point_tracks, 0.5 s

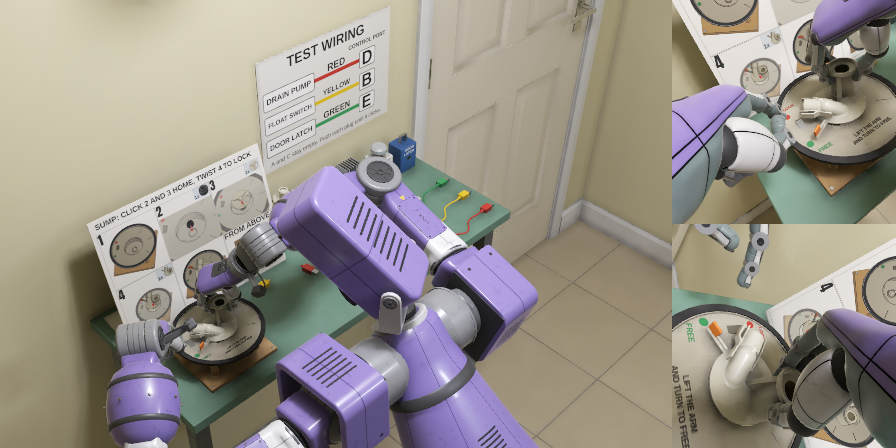R -239 171 1744, 2 63 78, -100 -3 5, 21, tips 13 28 123, 21 63 125, 5 64 126, -13 60 122. L -293 260 1618, 35 64 68, 47 51 -72, 0, tips 32 -78 94, 29 -110 121, 5 -40 64, -10 -37 58. Base. Camera 1337, -1 -77 -63
0: (211.4, 272.1, 1.651)
1: (229.1, 306.3, 1.743)
2: (209.4, 305.6, 1.745)
3: (0.013, 0.028, 0.123)
4: (0.021, 0.063, 0.125)
5: (0.005, 0.064, 0.126)
6: (-0.013, 0.060, 0.122)
10: (150.1, 323.4, 1.536)
11: (183.2, 362.1, 1.611)
12: (179.7, 355.6, 1.625)
13: (0.032, -0.078, 0.094)
14: (0.029, -0.110, 0.121)
15: (0.005, -0.040, 0.064)
16: (-0.010, -0.037, 0.058)
base: (0.000, 0.000, 0.000)

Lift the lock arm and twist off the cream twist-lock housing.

0: (211.8, 271.7, 1.650)
1: (226.3, 305.7, 1.743)
2: (213.7, 305.4, 1.744)
3: (0.014, 0.057, 0.112)
4: (0.020, 0.045, 0.118)
5: (0.005, 0.050, 0.120)
6: (-0.013, 0.057, 0.121)
10: (151.5, 310.9, 1.541)
11: (173.4, 358.6, 1.607)
12: (171.8, 351.6, 1.622)
14: (0.030, -0.110, 0.121)
16: (-0.010, -0.037, 0.059)
